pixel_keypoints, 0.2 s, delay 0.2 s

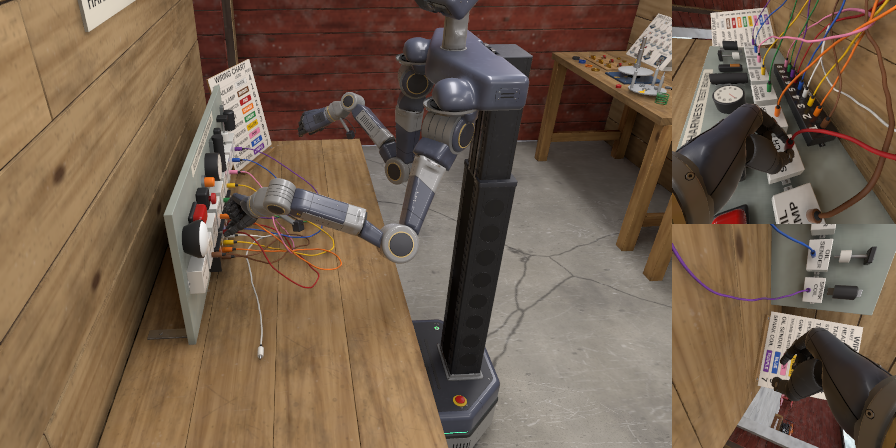R -111 -339 2018, -36 20 91, -88 25 -41, 13, tips 15 27 125, 15 66 125, 6 44 74, -10 41 66, -21 40 59. L -282 16 1414, -72 63 29, 11 52 -85, 2, tips 15 -35 124, 16 -59 125, 7 -45 64, -10 -42 56, -22 -41 52. Base. Camera 1733, 0 -85 -52

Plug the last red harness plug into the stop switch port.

R480347500472363499467365501t500500499i500499500m500500500r500500500l500500499 L420466503390513505391508500t502494499i501505498m500500500r500500500l500500500 B500500500
